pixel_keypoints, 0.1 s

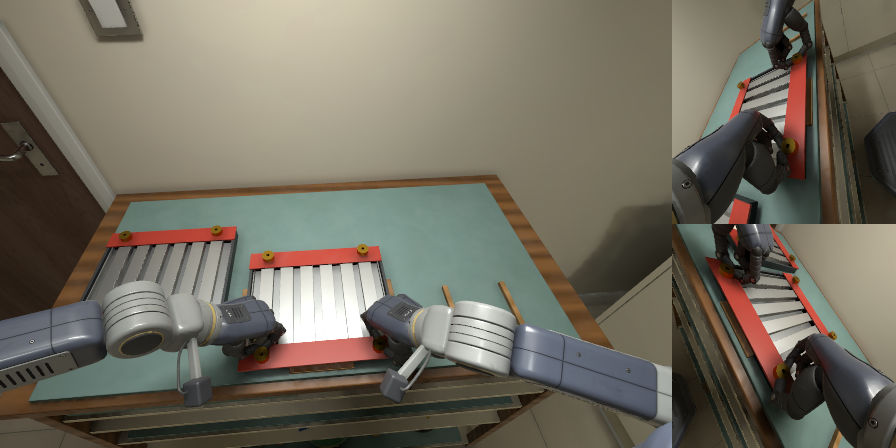R 82 211 573, 1 69 73, -61 -58 55, 7, tips 21 30 106, 18 61 107, 6 45 63, -10 42 56, -22 42 51. L -131 219 568, -1 69 72, -83 40 -39, 0, tips 15 -39 104, 19 -55 106, 7 -45 63, -10 -43 56, -22 -41 51. Base. Camera 1455, 0 -69 -72

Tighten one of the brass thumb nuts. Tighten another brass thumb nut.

R550629491547687496539673489t504518491i502487493m500500500r500500500l501499501 L412641486419698486433686489t502506501i500495500m500500500r500501500l500500500 B500500500
